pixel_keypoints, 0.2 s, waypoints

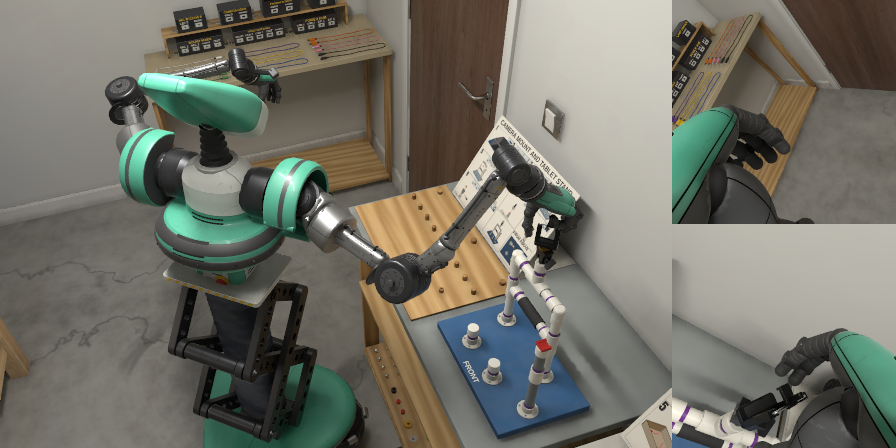R 435 9 1264, 8 74 67, 98 -17 7, 60, tips 15 9 125, 24 85 126, 6 84 125, -10 41 66, -21 39 60. L -207 -374 1934, 7 75 66, -41 63 -66, 60, tips 15 -9 124, 21 -84 125, 4 -84 125, -13 -85 122, -28 -87 109. Base. Camera 1298, -7 -75 -66

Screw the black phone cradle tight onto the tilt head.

R718435502692515493724493509t499500500i500500500m500500500r500500500l500500500 L428270500429331502439314499t500500500i500500500m500499500r500500500l500500500 B500500500
